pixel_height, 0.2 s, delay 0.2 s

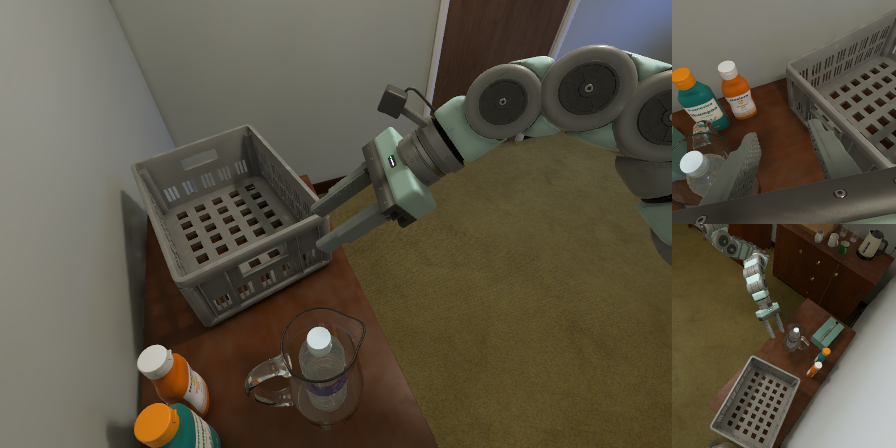R -28 343 321, -76 65 -5, -15 -10 98, 51. Camera 635, -3 73 68, 100 4 0

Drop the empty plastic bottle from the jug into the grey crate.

R347284280491517504500
